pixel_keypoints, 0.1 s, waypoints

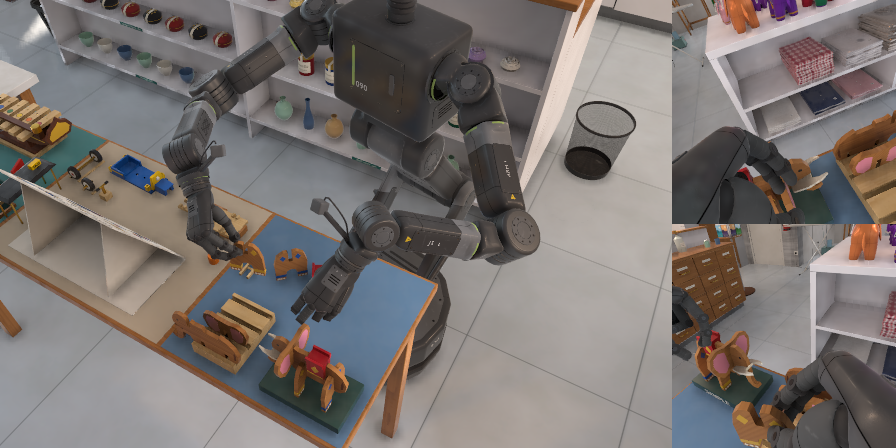R -208 50 1226, 64 64 42, -29 71 -64, 4, tips 14 36 124, 24 55 126, 6 56 125, -10 41 57, -21 40 52. L -57 155 1137, -32 47 82, 51 -65 57, 21, tips 15 -29 125, 23 -64 125, 6 -65 125, -10 -40 66, -21 -39 59. Base. Camera 1149, 0 -67 -74

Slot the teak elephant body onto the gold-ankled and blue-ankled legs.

R375451527419489538418499541t502518493i498490496m500493497r500501499l500501499 L447597518437623514428643517t500500500i500500500m500500500r500500500l500500500 B500500500
